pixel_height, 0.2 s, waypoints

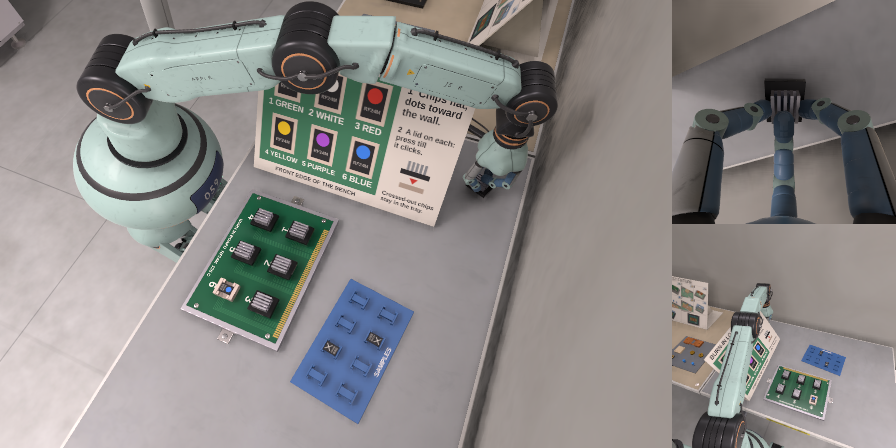R 286 751 493, 1 100 1, 96 -1 27, 19, tips 0 -21 147, 19 12 147, 8 -5 131. Camera 790, -3 88 47, 100 4 0

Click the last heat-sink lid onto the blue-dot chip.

R492210049494568497486t500505498i496494498m500500500
